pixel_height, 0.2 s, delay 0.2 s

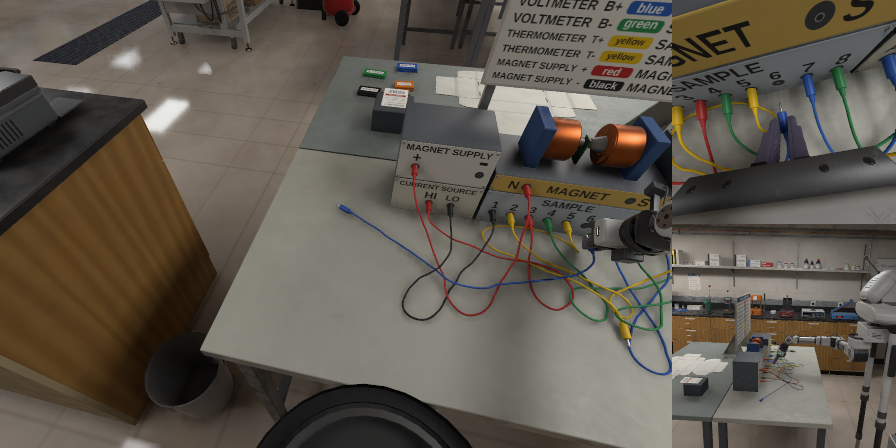R 541 550 425, 11 87 49, 98 -1 -21, 12. Base. Head 12 49. Camera 595, 0 75 66, 100 0 0

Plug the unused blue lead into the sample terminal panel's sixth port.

R591243043500500500489 B500500500 E501499
